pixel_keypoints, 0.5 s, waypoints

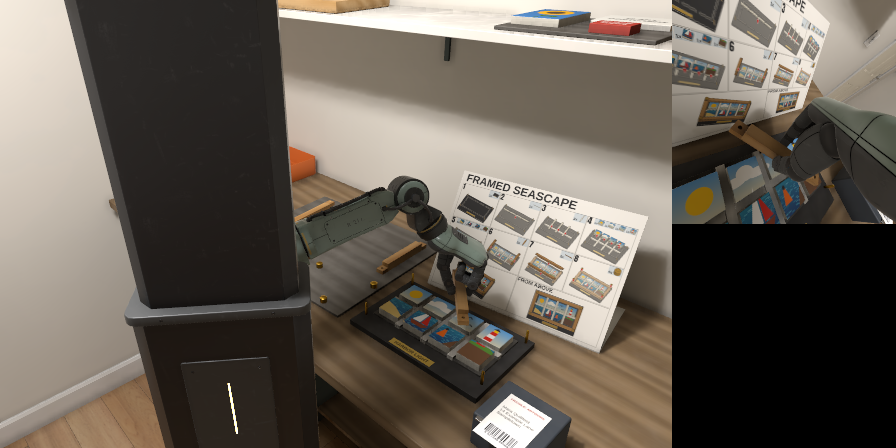R 272 141 1153, 2 88 47, 99 4 -14, 7, tips 20 39 148, 21 75 150, 8 54 76, -14 51 68. Base. Camera 782, -3 -88 -47

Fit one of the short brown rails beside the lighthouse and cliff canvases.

R670572407657644415666649407t501509497i501491498m500499500r500500500 B500500500
